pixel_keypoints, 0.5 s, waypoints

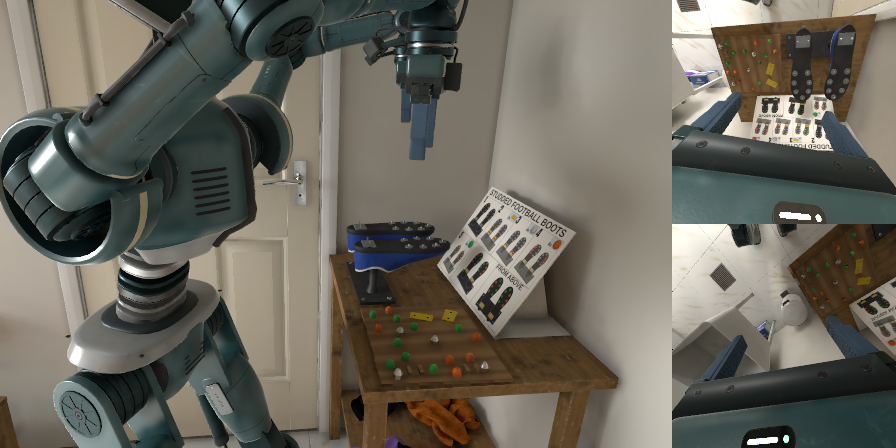R 126 -116 651, -2 95 32, 28 -30 91, 110. L 167 -256 1062, 1 97 25, 17 -25 95, 110. Base. Camera 583, 2 -95 -32

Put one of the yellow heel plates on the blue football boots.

R592250501579391500589372500 L568324602565396584573394589 B500500500
